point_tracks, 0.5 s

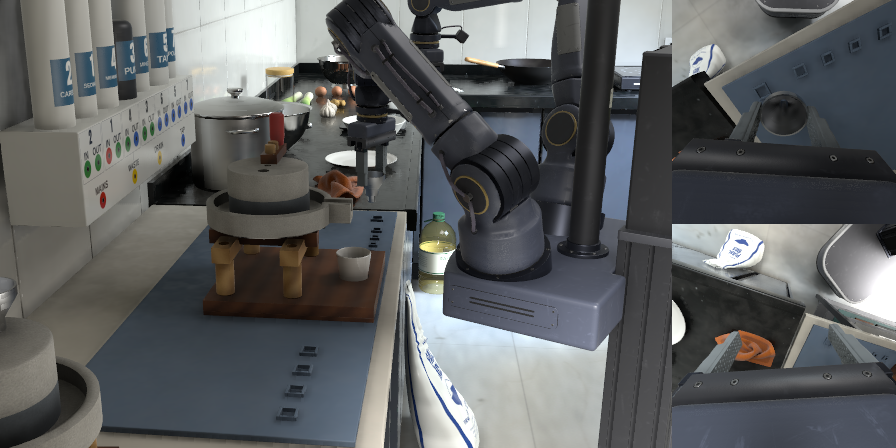R 200 -281 1963, 0 95 30, 29 29 -91, 110. L 74 -99 1799, 0 95 31, -60 25 -76, 55. Base. Camera 565, 0 -95 -30
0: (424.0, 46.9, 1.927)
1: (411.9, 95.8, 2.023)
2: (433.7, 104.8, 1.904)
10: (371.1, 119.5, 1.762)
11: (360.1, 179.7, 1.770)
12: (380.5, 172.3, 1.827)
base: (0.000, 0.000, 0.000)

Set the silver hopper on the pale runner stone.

0: (423.8, 46.9, 1.927)
1: (411.8, 95.8, 2.022)
2: (433.6, 104.8, 1.904)
10: (355.0, 96.7, 1.650)
11: (344.5, 160.8, 1.661)
12: (364.6, 154.3, 1.712)
